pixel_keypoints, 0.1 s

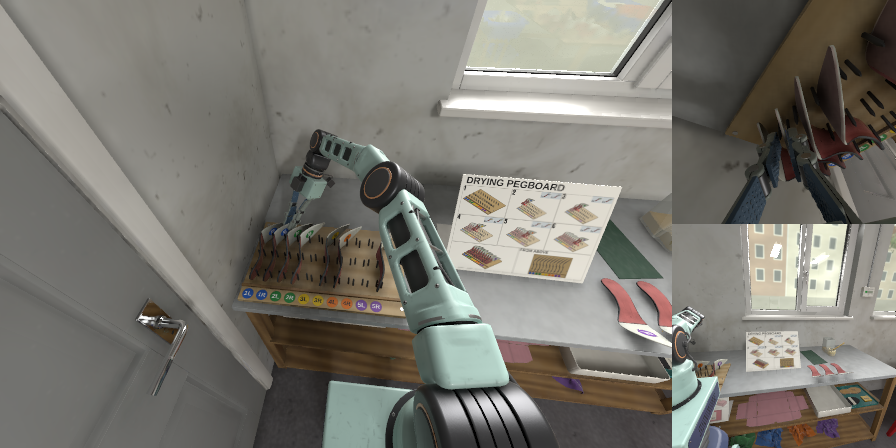R -150 -7 907, -42 79 45, 67 60 -43, 13. Base. Head 6 49. Camera 762, 0 -66 -75

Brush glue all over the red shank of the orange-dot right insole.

R468441481451483483457492482 B500500500 E499500
